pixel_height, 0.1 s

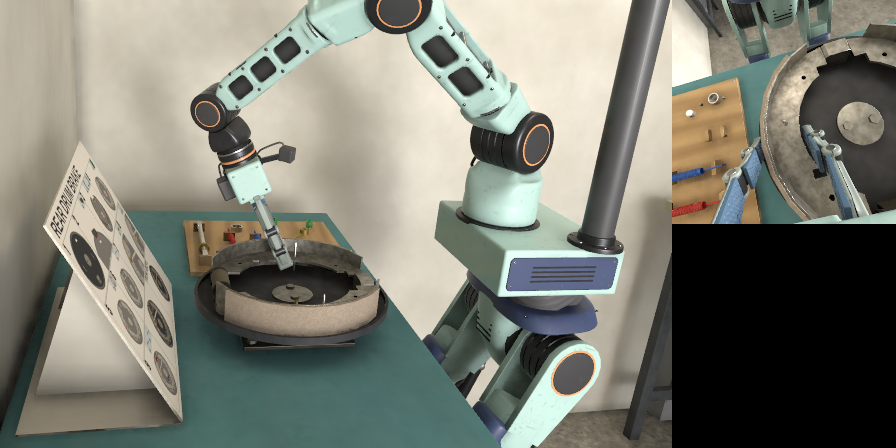R -61 438 1141, 42 90 11, 24 0 -97, 60. Base. Camera 514, 3 32 95, 100 -9 0

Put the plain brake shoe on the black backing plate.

R278249075500500500508 B500500500
